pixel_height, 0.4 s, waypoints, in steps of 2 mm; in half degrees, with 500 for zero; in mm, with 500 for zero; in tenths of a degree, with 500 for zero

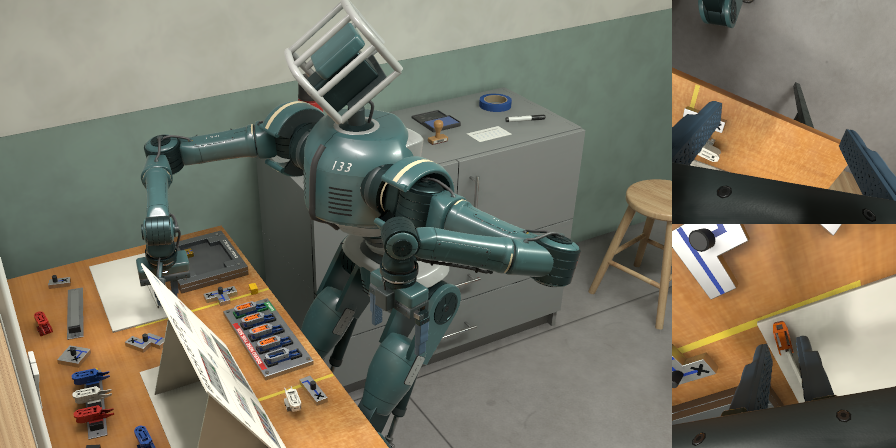R -418 1097 1565, -7 98 19, -95 -1 -31, 24. L 94 965 1248, 0 100 0, 62 0 -78, 110. Base. Camera 1942, -1 50 86, 100 2 0

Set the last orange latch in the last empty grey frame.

R167303412499500499500 B500500500
